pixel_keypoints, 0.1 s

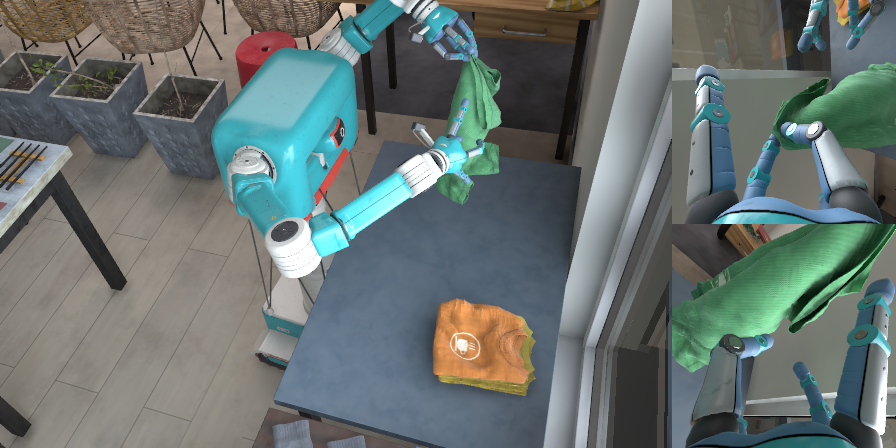R 300 -188 1432, 64 -42 64, 76 23 -61, 36, tips 0 -25 123, 95 0 110, 0 24 123, -93 0 111. L 297 -375 1406, 69 72 0, -70 68 22, 0, tips 0 5 121, 85 0 118, 0 -7 125, -77 0 122. Base. Camera 1369, -12 -66 -74

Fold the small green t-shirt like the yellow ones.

R606394501626361496644369501t500500500i502500498m500500500r497500497 L594190500t500473476i501500500m500543452r500500500
